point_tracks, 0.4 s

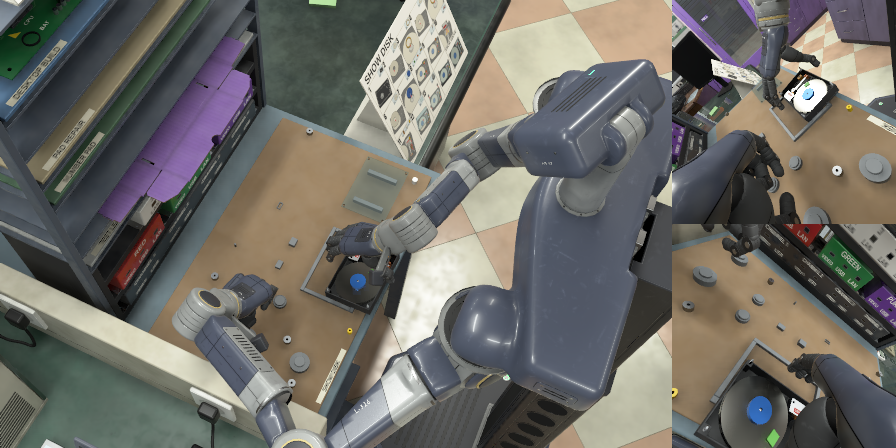R 50 90 1570, 9 53 84, -89 -34 31, 96, tips 15 -20 118, 21 113 119, 4 114 121, -13 115 117, -28 112 96. L -150 175 1470, -2 49 87, -58 71 -41, 10, tips 17 -29 106, 18 -65 107, 6 -43 74, -10 -40 66, -21 -39 60. Base. Camera 2359, 3 -48 -88
0: (355.1, 236.9, 1.469)
1: (385.1, 277.6, 1.552)
2: (334.2, 257.2, 1.588)
3: (0.015, -0.020, 0.118)
4: (0.021, 0.113, 0.119)
5: (0.004, 0.114, 0.121)
6: (-0.013, 0.115, 0.117)
7: (-0.028, 0.112, 0.096)
10: (252.2, 288.6, 1.365)
11: (251.9, 320.3, 1.464)
12: (261.5, 308.5, 1.476)
13: (0.017, -0.029, 0.106)
14: (0.018, -0.065, 0.107)
15: (0.006, -0.043, 0.074)
16: (-0.010, -0.040, 0.066)
17: (-0.021, -0.039, 0.060)
base: (0.000, 0.000, 0.000)

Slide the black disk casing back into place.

0: (355.4, 240.7, 1.481)
1: (385.7, 280.8, 1.563)
2: (335.2, 260.8, 1.600)
3: (0.015, -0.021, 0.118)
4: (0.021, 0.114, 0.119)
10: (252.3, 288.6, 1.365)
11: (251.9, 320.2, 1.464)
12: (261.5, 308.5, 1.476)
14: (0.017, -0.064, 0.107)
17: (-0.021, -0.039, 0.059)
